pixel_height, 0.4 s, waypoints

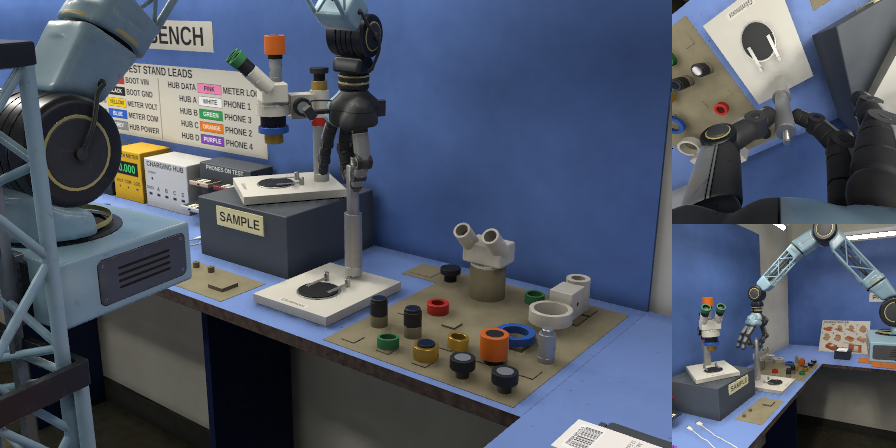R 26 370 1551, -2 100 6, -32 -6 95, 18, tips 0 -22 175, 30 95 176, 0 19 177, -30 95 176. Base. Camera 599, 0 29 96, 100 2 0

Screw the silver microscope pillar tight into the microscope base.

R352177228500577500485t500523490i500500500m500463481r500500500 B500500500
